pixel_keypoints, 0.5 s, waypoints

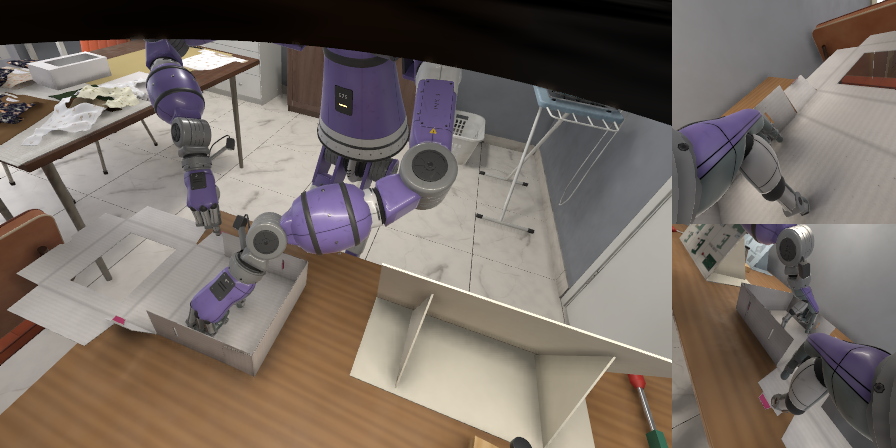R -288 4 811, 4 78 62, 23 60 -77, 14, tips 15 26 125, 15 67 125, 6 43 74, -10 40 66. L -235 188 654, -18 69 70, 70 -41 59, 63, tips 18 8 123, 16 -96 126, 6 -43 74, -10 -40 66. Base. Camera 607, 10 -75 -66

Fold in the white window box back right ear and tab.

R377447543390504534389517526t501500500i500499500m500500500r500500500 L376598515397632510363665516t501500500i500500500m500500499r500500500 B500500500
